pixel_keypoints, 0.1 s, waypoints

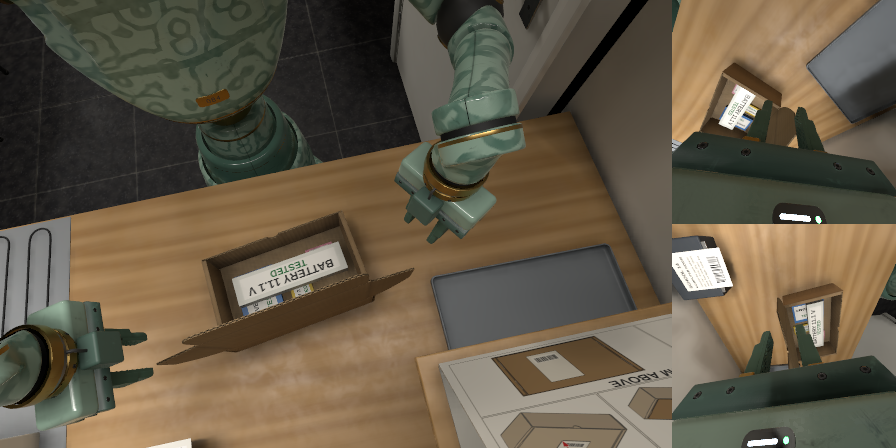R -242 161 499, 23 25 94, -33 -89 32, 33. L 124 1 583, -6 44 90, 69 67 -28, 33. Base. Camera 1578, -6 -33 -94

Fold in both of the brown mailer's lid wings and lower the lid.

R215707502305729501298666501 L609431493595518496569478497 B500500500
